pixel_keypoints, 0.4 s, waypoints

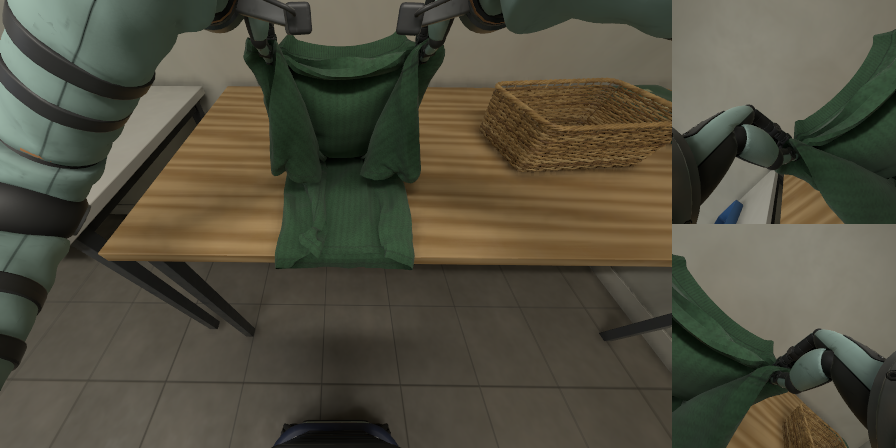R 120 -238 306, 0 11 99, 0 -99 11, 2, tips 12 30 104, 18 43 106, 4 46 105. L -92 -237 306, 0 11 99, 0 99 -11, 0, tips 13 -30 105, 18 -42 106, 3 -43 107. Base. Head 0 30. Camera 363, 0 -62 -78

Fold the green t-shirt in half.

R641098510586247507585229506t505535480i496474485m501487493 L390098510431247507432230505t505464480i495526484m502514491 B500500500 E500501
